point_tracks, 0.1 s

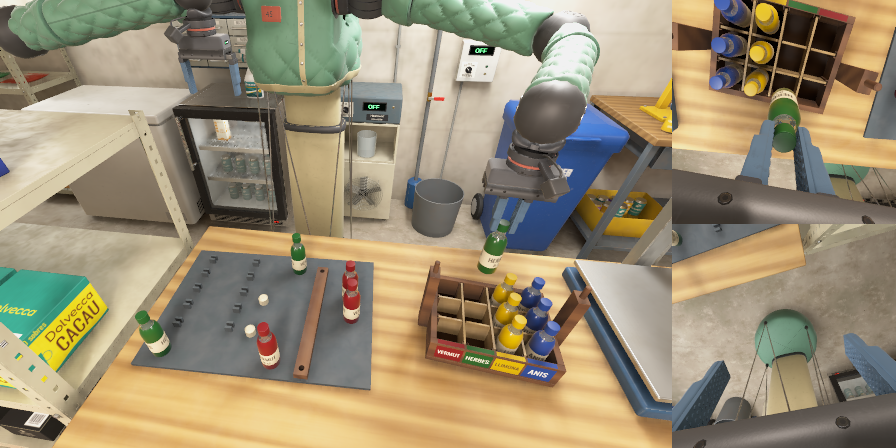R -307 -341 823, 1 78 63, -98 -11 14, 110. L 310 1 604, 1 78 62, -97 -15 20, 20. Base. Camera 643, -1 -78 -62
0: (201.3, 33.9, 0.748)
1: (238.0, 89.4, 0.814)
2: (190.1, 87.0, 0.832)
10: (525.5, 165.9, 0.529)
11: (490.8, 221.9, 0.608)
12: (513.9, 225.2, 0.599)
base: (0.000, 0.000, 0.000)

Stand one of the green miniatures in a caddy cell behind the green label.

0: (201.1, 33.9, 0.748)
1: (237.9, 89.4, 0.814)
2: (190.0, 87.0, 0.832)
10: (524.4, 167.2, 0.531)
11: (495.7, 223.7, 0.608)
12: (507.2, 225.4, 0.604)
